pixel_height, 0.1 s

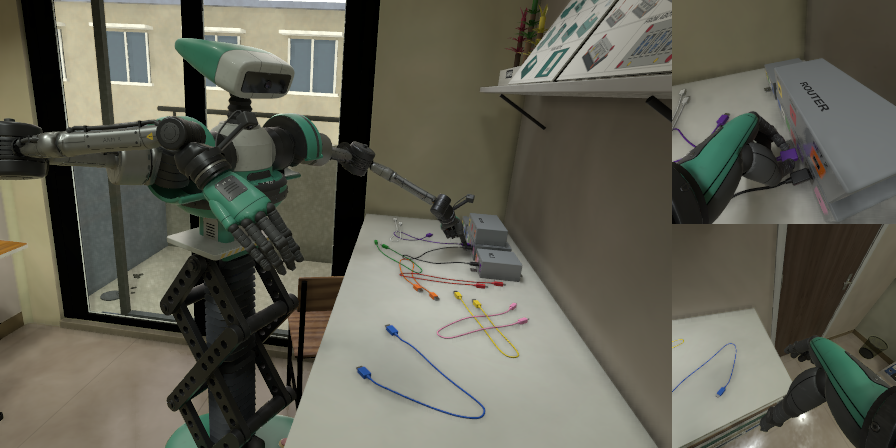R -85 247 676, 37 88 29, 61 0 -79, 96, tips 15 -12 123, 21 106 124, 4 106 125, -13 107 122, -28 104 102. L 513 529 1596, 52 85 -8, -15 -1 -99, 4, tips 14 -34 124, 16 -60 125, 6 -45 63, -10 -43 56, -22 -42 51. Base. Camera 568, 2 29 96, 100 -5 0

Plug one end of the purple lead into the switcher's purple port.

R275245321500500500500 L465243035500494500496t506472488i506529487m500500500r500500500l501500501 B500500500
